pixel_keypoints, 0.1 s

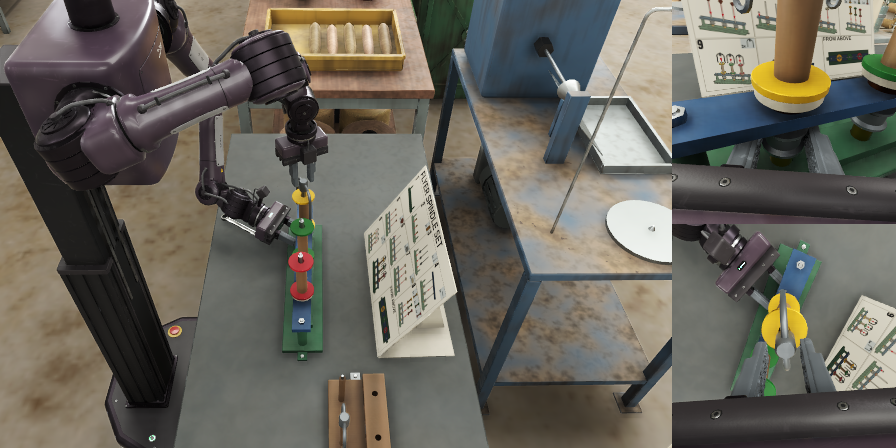R -79 -108 1295, -2 70 72, 88 -32 34, 30. L -82 39 1447, 89 45 -8, -39 65 -65, 37. Base. Camera 1124, 2 -70 -72

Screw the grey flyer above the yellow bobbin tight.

R465370501460439496472422505 L429490501467524509470517493 B500500500
